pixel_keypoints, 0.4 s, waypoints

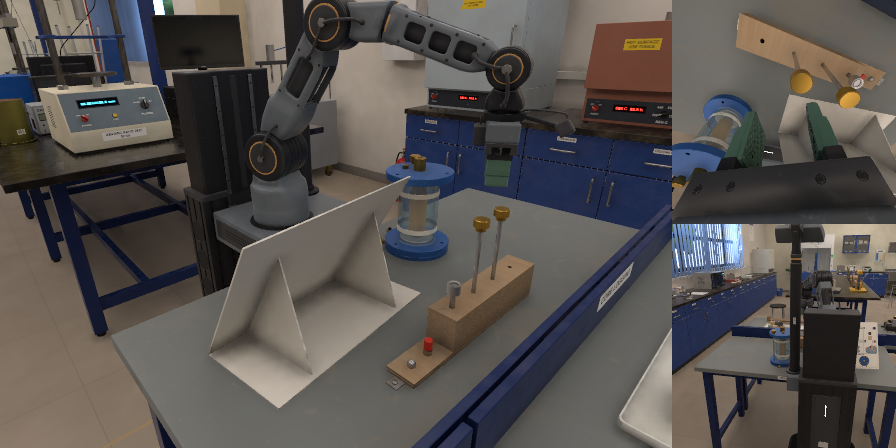R 298 -90 778, 3 92 39, -30 38 -87, 48. Base. Camera 1334, -3 -92 -39

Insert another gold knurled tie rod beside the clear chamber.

R674352480662443482669460478 B500500500
